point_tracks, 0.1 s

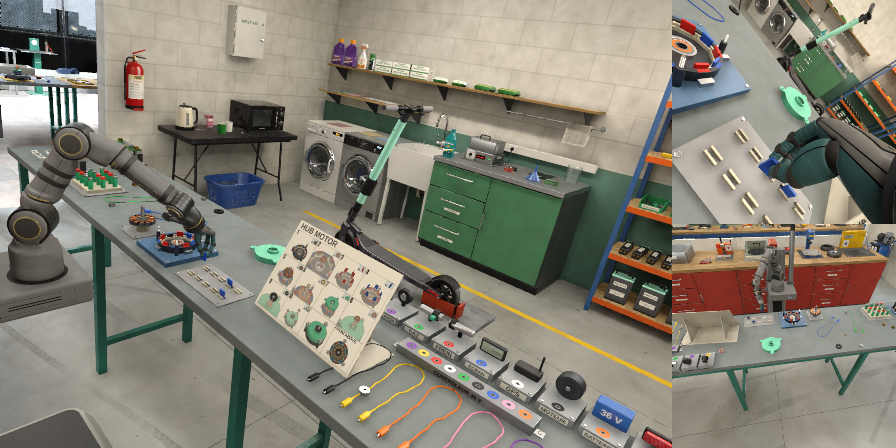R -427 93 1516, -14 93 34, 57 -21 79, 0, tips 12 34 104, 21 46 105, 5 46 105. Base. Camera 773, 15 -93 -34
0: (204.4, 217.1, 1.474)
1: (200.4, 252.5, 1.508)
2: (205.3, 250.9, 1.523)
3: (0.012, 0.034, 0.104)
4: (0.021, 0.046, 0.105)
5: (0.005, 0.046, 0.105)
base: (0.000, 0.000, 0.000)

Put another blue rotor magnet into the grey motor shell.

0: (195.8, 207.1, 1.526)
1: (192.5, 241.8, 1.558)
2: (195.8, 239.8, 1.577)
3: (0.015, 0.053, 0.096)
4: (0.018, 0.036, 0.101)
5: (0.004, 0.036, 0.100)
